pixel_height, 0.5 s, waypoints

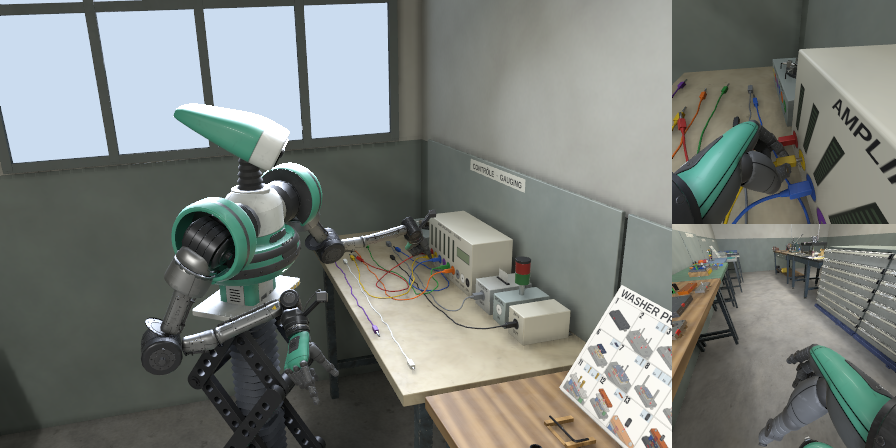R -62 758 1149, 56 80 -22, -37 1 -93, 72, tips 15 -12 123, 15 106 124, 6 43 74, -10 40 66, -22 39 60. L 329 792 2060, 56 82 13, 32 -7 -94, 0, tips 13 -42 122, 15 -64 126, 6 -45 63, -10 -43 56, -22 -42 51. Base. Camera 850, -1 30 95, 100 5 0

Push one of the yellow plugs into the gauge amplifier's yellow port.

R325385091500500500499t500500500i500500500m500500500r500500500l500500500 L431254058500500499500t509463476i511549469m500500500r500500500l501501501 B500500500
